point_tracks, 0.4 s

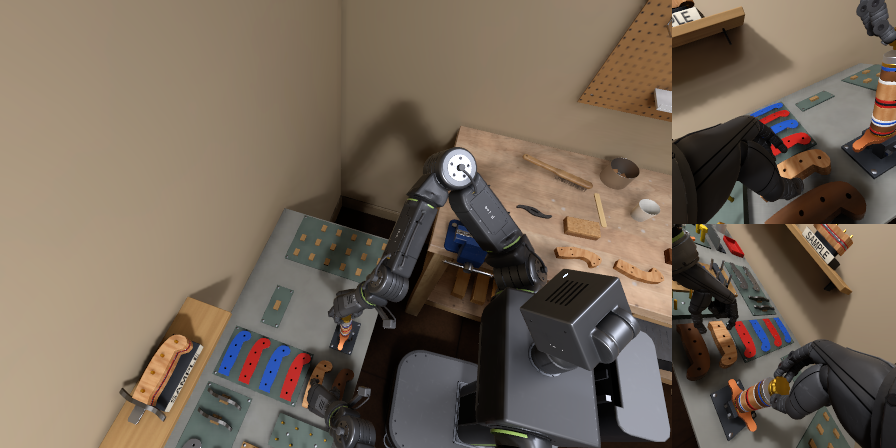R 30 243 947, 5 51 86, -99 11 0, 19, tips 11 25 104, 21 55 105, 6 59 104, -8 35 48, -18 35 43. L -27 425 957, 11 14 98, 93 34 -15, 24, tips 13 -14 104, 13 -64 106, 6 -36 62, -8 -34 55, -18 -33 50. Base. Camera 1122, -1 -51 -86
0: (345.1, 301.4, 0.844)
1: (354.0, 315.6, 0.947)
2: (339.0, 317.3, 0.947)
3: (0.011, 0.025, 0.104)
4: (0.021, 0.055, 0.105)
5: (0.006, 0.059, 0.104)
6: (-0.008, 0.035, 0.048)
7: (-0.018, 0.035, 0.043)
10: (317.5, 400.1, 0.839)
11: (332.4, 387.9, 0.954)
12: (317.1, 381.2, 0.960)
13: (0.013, -0.014, 0.104)
14: (0.013, -0.064, 0.106)
15: (0.006, -0.036, 0.062)
16: (-0.008, -0.034, 0.055)
17: (-0.018, -0.033, 0.050)
base: (0.000, 0.000, 0.000)

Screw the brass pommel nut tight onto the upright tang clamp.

0: (345.5, 302.0, 0.843)
1: (350.7, 318.2, 0.944)
2: (341.1, 315.5, 0.948)
4: (0.022, 0.055, 0.105)
10: (317.6, 400.8, 0.838)
11: (332.4, 388.4, 0.953)
12: (317.1, 381.7, 0.960)
14: (0.013, -0.065, 0.106)
base: (0.000, 0.000, -0.001)
